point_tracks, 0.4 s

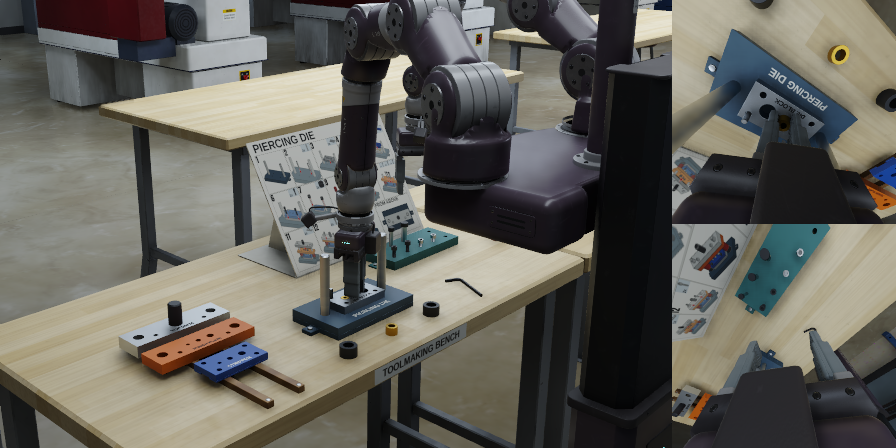R 174 -77 1891, 0 94 33, 100 -2 7, 70. L 35 120 1720, 0 94 33, -36 31 -88, 18. Base. Camera 736, 0 -94 -33
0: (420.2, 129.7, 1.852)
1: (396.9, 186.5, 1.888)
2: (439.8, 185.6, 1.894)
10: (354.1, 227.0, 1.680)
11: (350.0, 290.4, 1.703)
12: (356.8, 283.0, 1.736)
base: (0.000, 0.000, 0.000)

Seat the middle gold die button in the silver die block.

0: (420.0, 129.8, 1.852)
1: (396.8, 186.7, 1.888)
2: (439.7, 185.7, 1.894)
10: (351.5, 228.2, 1.682)
11: (350.8, 290.0, 1.712)
12: (354.4, 286.0, 1.730)
